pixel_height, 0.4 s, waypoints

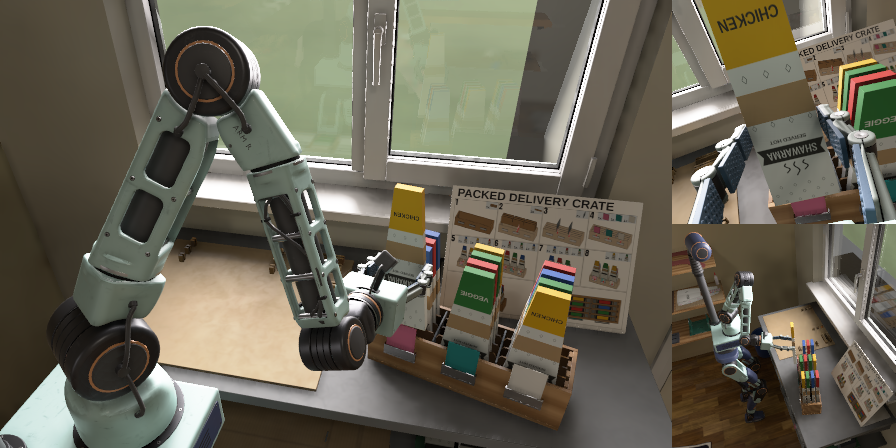R 111 544 687, 42 26 87, 90 -3 -43, 74. Base. Camera 846, 0 55 84, 100 1 0

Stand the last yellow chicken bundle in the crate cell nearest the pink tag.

R407274259502504503497 B500500500
